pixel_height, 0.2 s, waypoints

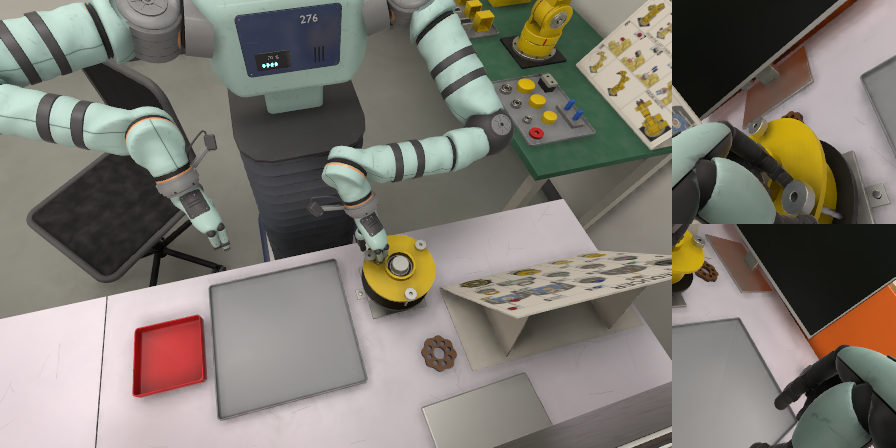R -208 586 314, 0 100 0, 55 0 -83, 20, tips 13 17 104, 13 62 106, 6 37 62. L 75 693 332, 0 100 0, -65 0 76, 15, tips 13 -20 104, 13 -59 106, 5 -37 62. Base. Camera 832, 0 86 50, 100 -1 0

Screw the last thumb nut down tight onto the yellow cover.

R218236245500500500501t500500500i500500500m500500500 L369253139500503500494t500496500i500503500m500500500 B500500500
